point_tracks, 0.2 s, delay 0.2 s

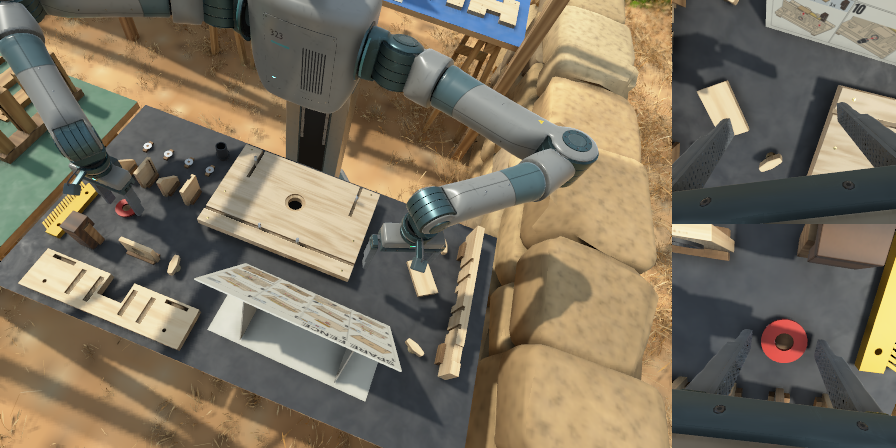R -579 -54 997, -13 47 87, -93 -37 6, 78. L 142 96 893, -12 47 87, -99 -3 -12, 128. Base. Camera 1748, 13 -47 -87
0: (105.1, 178.0, 0.892)
1: (139.6, 209.8, 0.994)
2: (107.6, 196.8, 0.999)
10: (407.2, 241.3, 0.788)
11: (363.1, 261.5, 0.884)
12: (421.8, 262.7, 0.902)
base: (0.000, 0.000, 0.000)

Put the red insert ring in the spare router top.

0: (106.0, 179.1, 0.896)
1: (140.2, 210.8, 0.998)
2: (108.4, 197.8, 1.004)
10: (407.3, 241.2, 0.788)
11: (363.2, 261.4, 0.884)
12: (421.9, 262.6, 0.902)
